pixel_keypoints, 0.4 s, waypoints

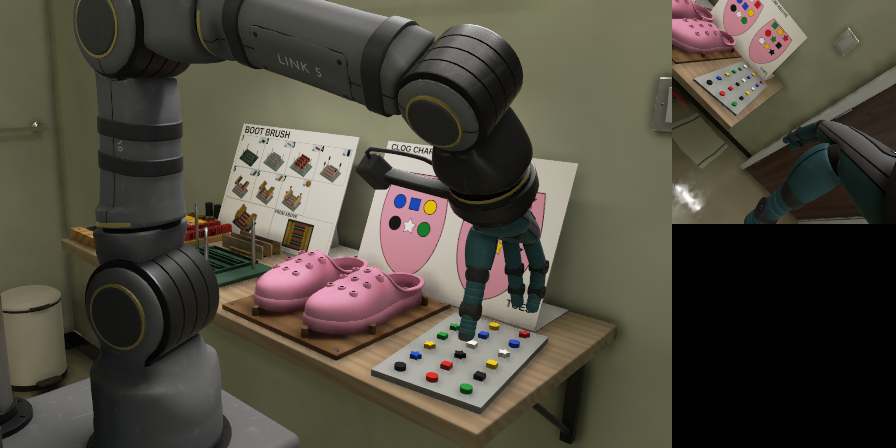R 139 76 523, -2 97 24, 69 -16 71, 81, tips 13 -10 103, 20 89 104, 5 90 105. Base. Camera 420, 3 -97 -24

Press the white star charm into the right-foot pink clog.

R675426578640635592683602558t500513501i500483501m500487500 B500500500
